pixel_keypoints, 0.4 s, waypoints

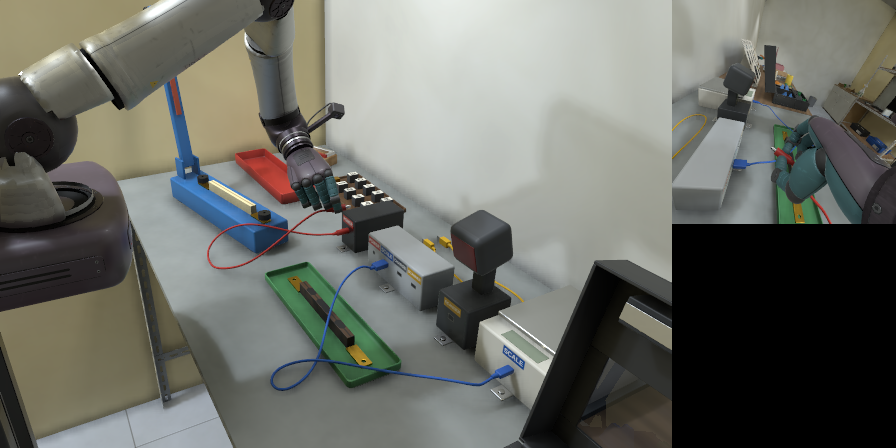R 4 -17 1008, 40 90 19, 15 15 -98, 0, tips 22 37 105, 19 56 108, 7 45 63, -10 43 56, -22 42 51. Base. Camera 583, 0 -89 -46

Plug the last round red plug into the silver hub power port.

R489454539513539537516541538t500521485i505479484m500499501r500500500l501499501 B500500500
